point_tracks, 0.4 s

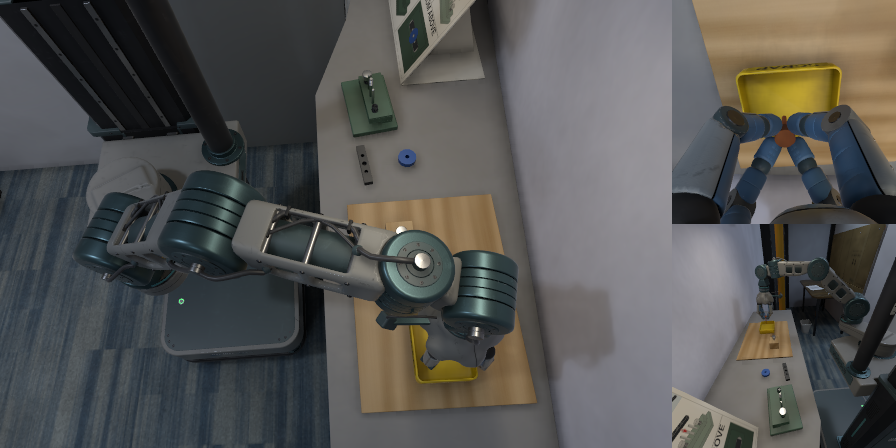R 178 177 684, 12 41 90, 71 -67 21, 15, tips 0 -16 158, 18 0 158, 0 18 158, -17 0 157. Base. Camera 810, -6 -41 -91
0: (460.4, 321.3, 0.576)
1: (442.3, 345.8, 0.681)
2: (457.4, 329.4, 0.688)
3: (0.000, -0.016, 0.158)
4: (0.018, 0.000, 0.158)
5: (0.000, 0.018, 0.158)
6: (-0.017, 0.000, 0.157)
base: (0.000, 0.000, 0.000)

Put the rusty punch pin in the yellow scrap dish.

0: (427.0, 323.6, 0.604)
1: (440.2, 343.1, 0.704)
2: (448.7, 333.3, 0.704)
3: (0.000, -0.007, 0.154)
4: (0.004, 0.000, 0.151)
5: (0.002, 0.004, 0.151)
6: (-0.006, 0.000, 0.151)
